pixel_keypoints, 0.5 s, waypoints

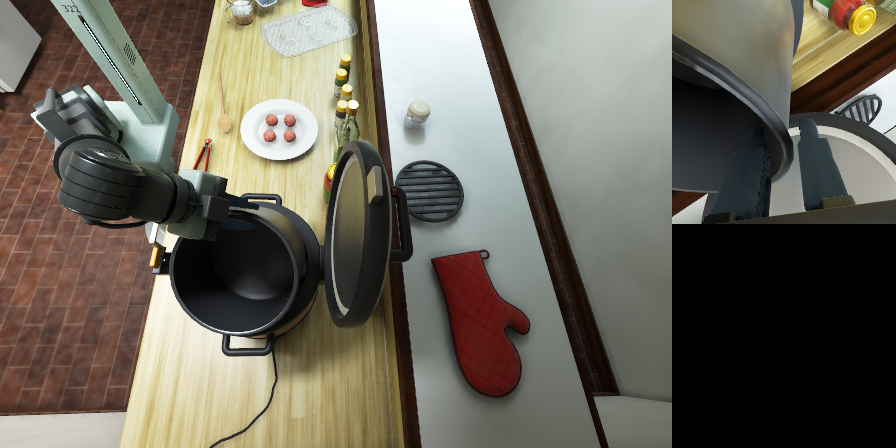R -156 -15 531, 48 13 87, 19 -98 4, 24. Camera 680, 8 -39 -92

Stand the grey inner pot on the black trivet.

R367472575
